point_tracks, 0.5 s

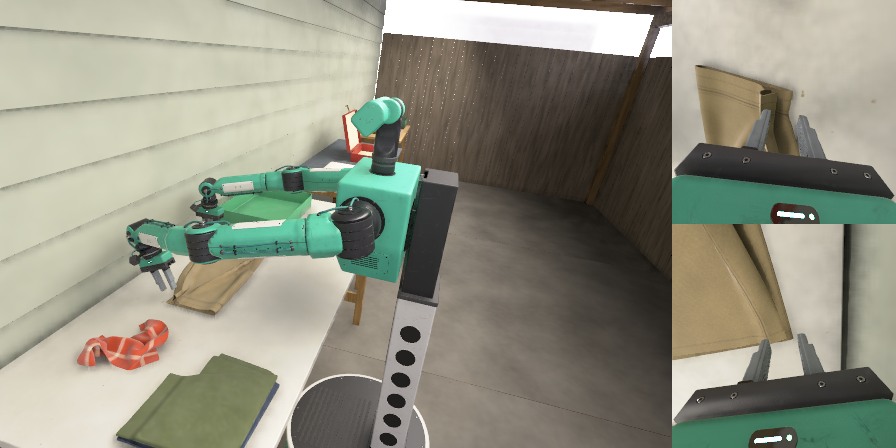R -561 34 1759, -10 91 41, -96 -20 21, 36. L -580 215 1359, 29 91 28, -92 19 35, 36. Base. Camera 845, 10 -91 -40
0: (208.7, 205.6, 1.711)
1: (215.1, 231.8, 1.754)
2: (204.0, 229.3, 1.765)
10: (152.2, 254.2, 1.325)
11: (160.8, 286.3, 1.369)
12: (173.1, 284.2, 1.349)
base: (0.000, 0.000, 0.000)

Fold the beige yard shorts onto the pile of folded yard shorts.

0: (209.8, 198.8, 1.688)
1: (217.2, 225.5, 1.732)
2: (204.1, 222.8, 1.743)
10: (154.4, 243.3, 1.311)
11: (158.2, 275.4, 1.360)
12: (173.1, 275.0, 1.340)
